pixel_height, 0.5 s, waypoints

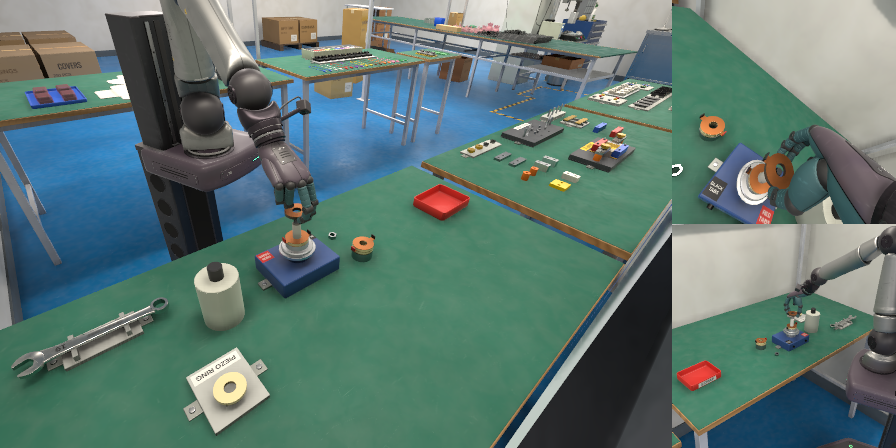R -64 380 580, 0 100 1, 66 0 -76, 42, tips 15 17 124, 25 75 125, 6 74 125, -10 41 58, -21 40 53. Base. Camera 542, 2 58 82, 100 -4 0

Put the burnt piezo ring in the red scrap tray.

R324193176500501500486t501509499i499495499m500496500r499503498l500502498 B500500500
